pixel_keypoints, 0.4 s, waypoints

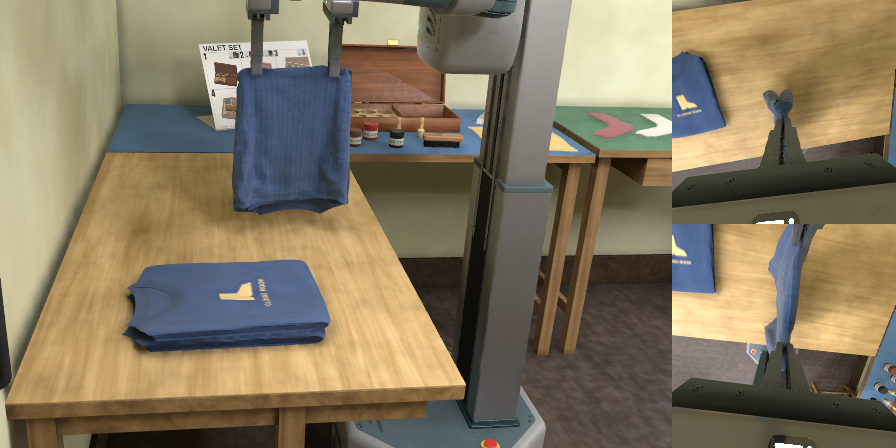R -6 -347 1772, -6 89 44, -14 -45 88, 7. L -177 -346 1744, -6 90 43, -14 -43 89, 4. Base. Camera 710, 5 -93 -37

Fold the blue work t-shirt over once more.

R496181494493264491492261488 L416175493415258487415260490 B500500500
